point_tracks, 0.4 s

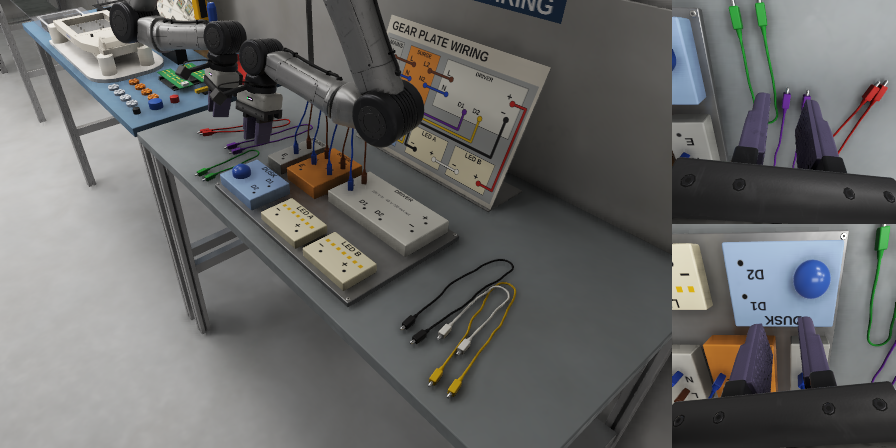R -178 -199 1179, -14 87 46, -74 -40 53, 26. L -288 -282 1290, -20 84 50, -49 -53 69, 26. Base. Camera 714, -1 -79 -62
0: (259.7, 81.0, 1.123)
1: (262.7, 137.7, 1.167)
2: (249.2, 131.3, 1.191)
10: (222.1, 59.6, 1.229)
11: (214.4, 104.8, 1.305)
12: (220.7, 111.9, 1.274)
base: (0.000, 0.000, 0.000)

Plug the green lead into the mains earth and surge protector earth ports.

0: (258.0, 88.4, 1.145)
1: (251.0, 144.2, 1.170)
2: (238.3, 137.3, 1.195)
10: (224.2, 75.4, 1.269)
11: (202.9, 118.0, 1.316)
12: (211.2, 124.7, 1.287)
